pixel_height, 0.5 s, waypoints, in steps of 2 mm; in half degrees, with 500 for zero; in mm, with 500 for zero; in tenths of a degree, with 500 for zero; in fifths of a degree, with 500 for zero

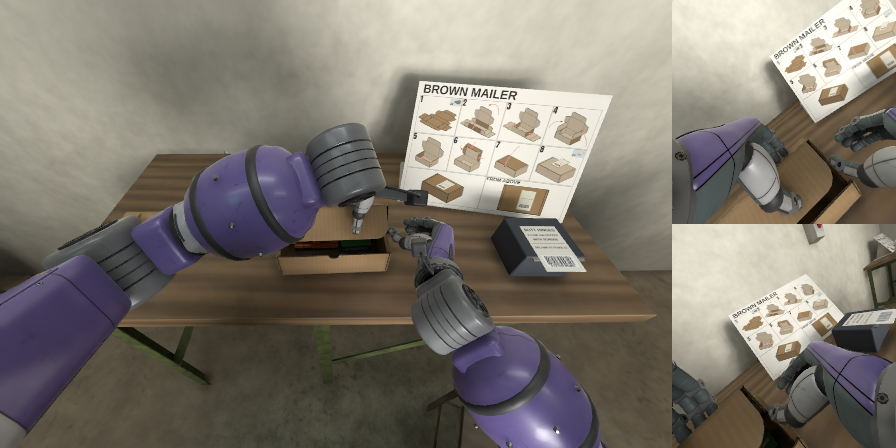R 131 385 333, -46 49 74, 85 0 53, 24, tips 18 26 125, 21 64 125, 4 65 125, -13 65 121. L 43 348 342, 1 100 9, -15 9 -98, 53, tips 14 -11 124, 21 -80 125, 4 -78 125, -13 -75 122. Base. Head 0 48. Camera 1306, 0 74 67, 100 0 0

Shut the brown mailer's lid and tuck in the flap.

R416218462493469475533t498484500i500519500m500518500r500518500 L358211479500500500485t501495500i500502500m500500499r500499500 B500500500 E500499
